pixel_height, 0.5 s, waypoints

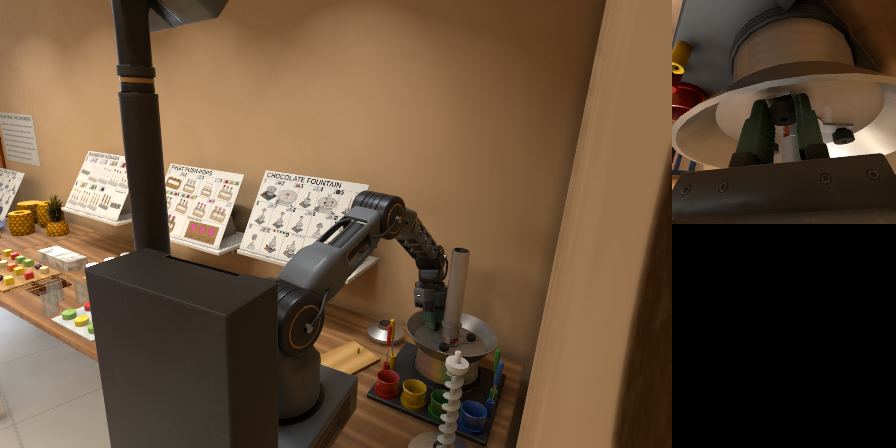R 305 588 1032, 11 95 -28, 93 0 36, 23. Base. Camera 727, 1 28 96, 100 -4 0

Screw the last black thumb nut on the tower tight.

R434322139500498500512 B500500500
